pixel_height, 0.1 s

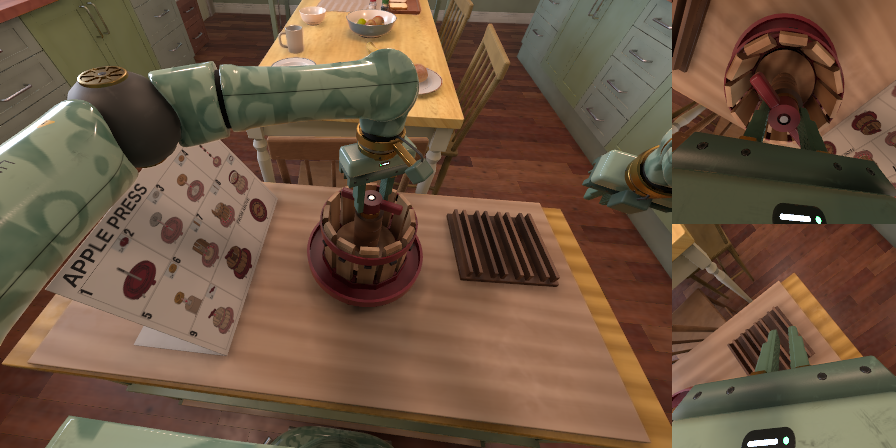R 473 362 350, 29 82 49, 85 1 -52, 14. L 65 378 352, 1 100 0, -94 0 -35, 38. Base. Head 7 52. Camera 596, 0 78 62, 100 0 0

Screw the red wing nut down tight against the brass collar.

R599195234 L370201217501541500491 B500500500
